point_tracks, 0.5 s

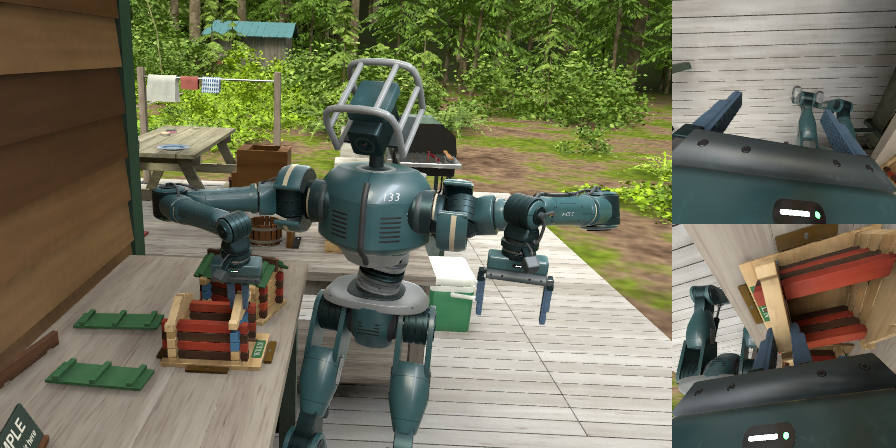R -230 188 1373, -3 87 49, -100 -5 2, 19. L 347 176 1146, -4 96 29, -96 -12 26, 110. Base. Camera 722, 4 -96 -29
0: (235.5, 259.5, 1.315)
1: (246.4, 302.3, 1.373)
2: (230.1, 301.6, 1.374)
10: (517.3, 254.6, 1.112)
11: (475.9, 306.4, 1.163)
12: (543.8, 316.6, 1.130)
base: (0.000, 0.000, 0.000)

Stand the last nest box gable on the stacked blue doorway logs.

0: (235.5, 264.6, 1.318)
1: (242.4, 306.9, 1.377)
2: (234.1, 306.5, 1.377)
10: (517.2, 254.6, 1.112)
11: (475.9, 306.5, 1.163)
12: (543.8, 316.7, 1.129)
